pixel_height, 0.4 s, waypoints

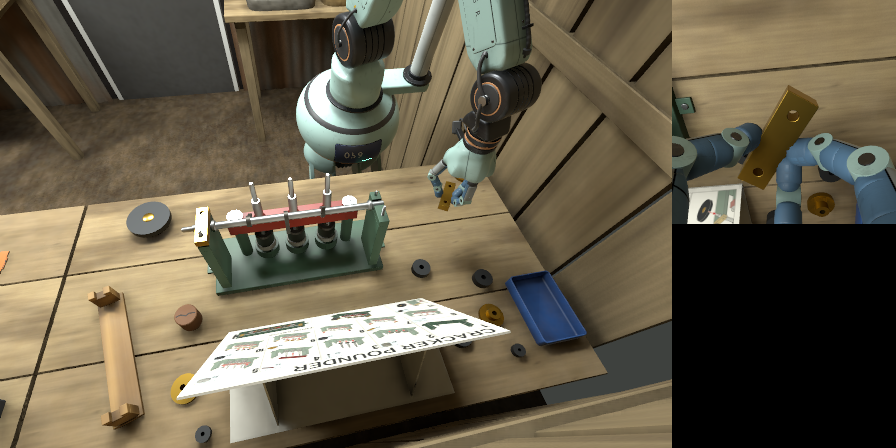R 274 533 447, 1 100 0, 91 -1 -41, 13, tips 0 -25 146, 6 7 143, -5 7 144. Base. Camera 685, 3 82 57, 100 -4 0

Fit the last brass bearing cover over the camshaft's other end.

R426187212499456500487t500522490i485488488m518486484
